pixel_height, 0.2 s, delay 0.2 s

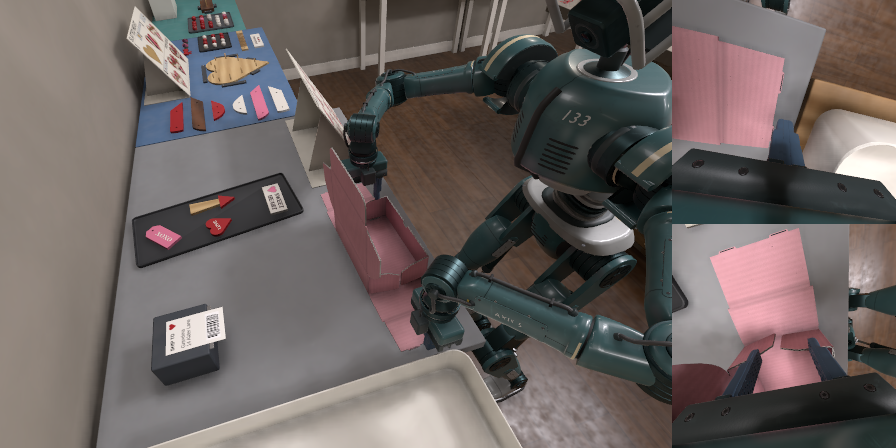R 37 675 758, 0 100 0, 95 0 32, 65. L 152 726 371, 0 100 -3, 31 -3 -95, 0. Base. Camera 756, -4 71 70, 100 5 0

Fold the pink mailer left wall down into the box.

R362198075501500499501 L428347009500500500500 B500500500
